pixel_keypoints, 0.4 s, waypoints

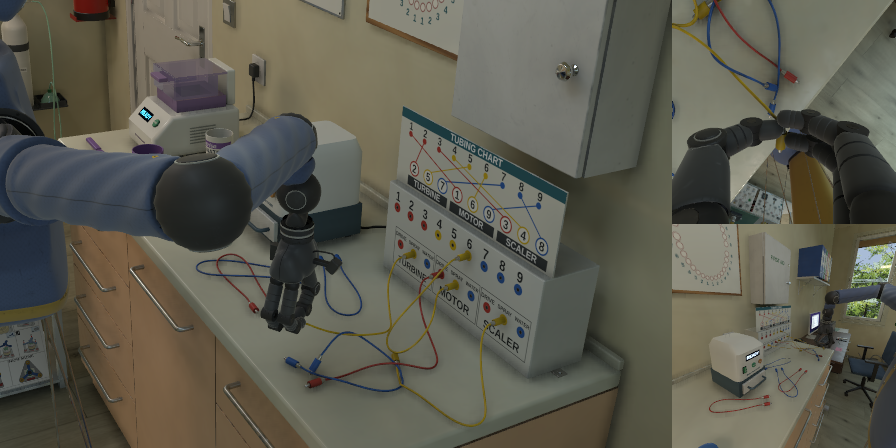R -78 183 1682, -6 90 43, -47 36 -81, 0, tips 0 -13 159, 15 1 158, -15 12 161. Base. Camera 1909, 5 -90 -44

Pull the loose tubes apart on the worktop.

R448567560449645558443651560t500514490i500491495m500487493 B500500500
